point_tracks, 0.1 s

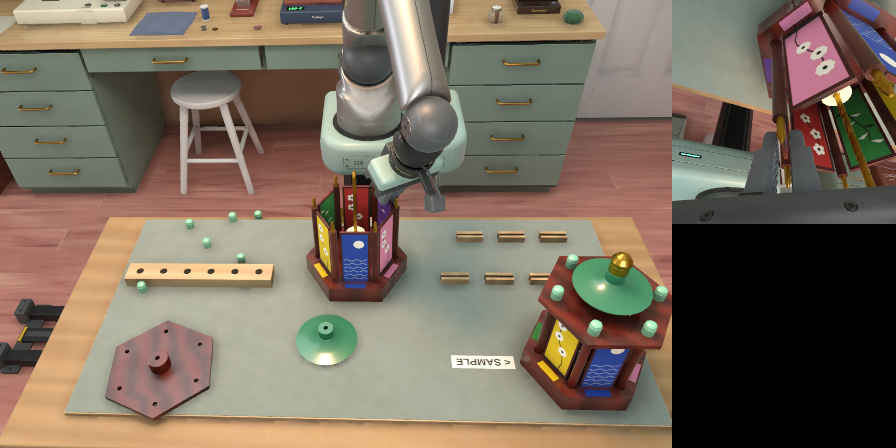R 90 -49 1009, -17 40 90, -89 32 -32, 10. Camera 820, -4 -74 -67
0: (407.2, 160.3, 0.901)
1: (394.7, 191.9, 1.014)
2: (379.9, 197.2, 1.004)

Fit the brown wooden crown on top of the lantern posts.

0: (407.3, 154.8, 0.893)
1: (394.7, 187.3, 1.006)
2: (379.7, 192.6, 0.996)
